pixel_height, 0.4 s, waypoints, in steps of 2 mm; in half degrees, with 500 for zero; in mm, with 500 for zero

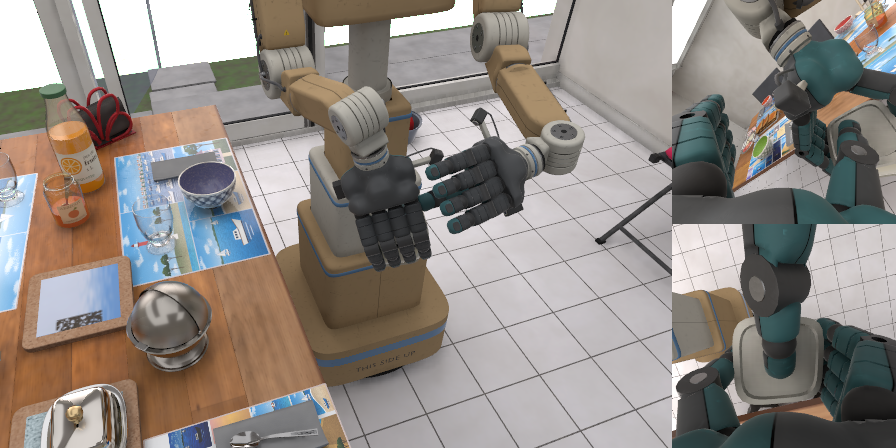R 113 687 761, 29 96 4, 9 1 -100, 95, tips 0 -67 180, 43 53 183, 14 53 183, -14 53 183, -43 53 183. L 154 566 702, -90 14 -41, -21 70 69, 156, tips 0 97 180, 43 -93 183, 14 -93 183, -14 -93 183, -43 -93 183. Camera 1576, 0 66 75, 100 0 0

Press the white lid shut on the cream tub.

R395232445500500500485t500520500i500491499m500490499r500490499l500491499 L427207500500500500500t500500500i500500500m500500500r500500500l500500500
